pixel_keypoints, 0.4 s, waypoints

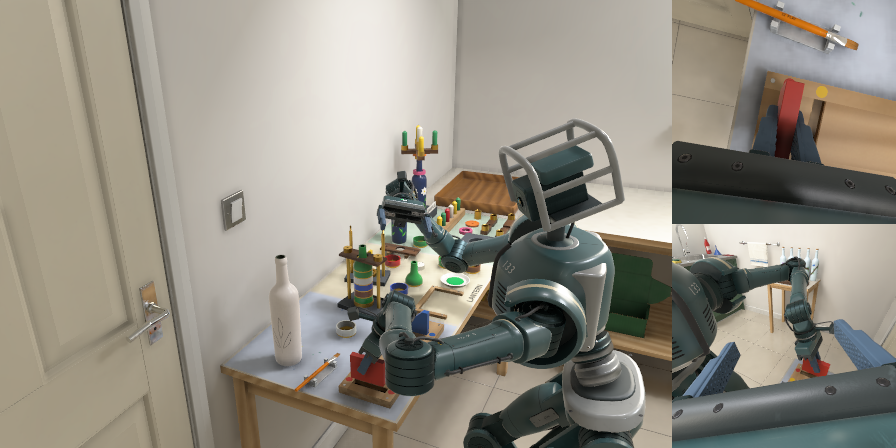R 180 12 1560, 0 53 -85, -98 -17 -11, 110. L 71 347 1482, -34 77 54, 48 -35 80, 15. Base. Camera 1708, -4 -92 -38

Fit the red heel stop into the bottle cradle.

R564471500 L546661500530708496526715504 B500500500
